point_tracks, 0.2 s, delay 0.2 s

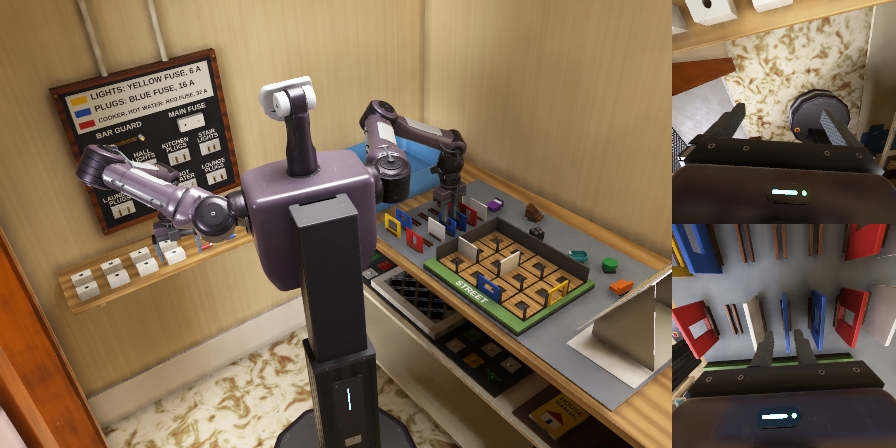R 392 -28 1963, 8 83 55, 83 -36 42, 29. L -493 93 1793, 8 83 56, 95 -23 20, 110. Base. Camera 1189, -8 -83 -56
0: (449.0, 185.0, 1.897)
1: (442.4, 217.4, 1.953)
2: (453.0, 212.4, 1.974)
10: (170.6, 221.1, 1.727)
11: (200.2, 247.5, 1.807)
12: (159.0, 257.3, 1.780)
base: (0.000, 0.000, 0.000)

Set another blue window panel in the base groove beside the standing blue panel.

0: (447.3, 192.1, 1.925)
1: (440.9, 223.7, 1.982)
2: (451.4, 218.7, 2.002)
10: (170.8, 221.0, 1.727)
11: (200.4, 247.4, 1.807)
12: (159.2, 257.2, 1.780)
base: (0.000, 0.000, -0.001)
